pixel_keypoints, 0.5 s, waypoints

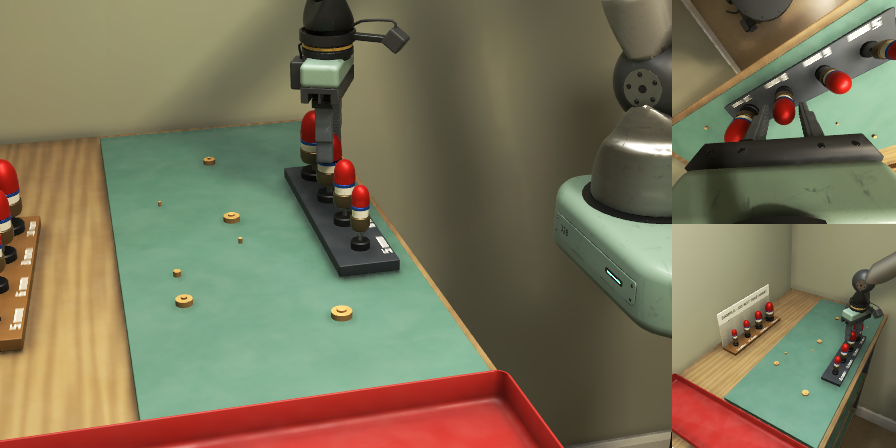R -9 -100 1377, 1 91 41, -19 41 -89, 42. Camera 1435, -1 -91 -41

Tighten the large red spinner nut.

R492246500473375492512389509
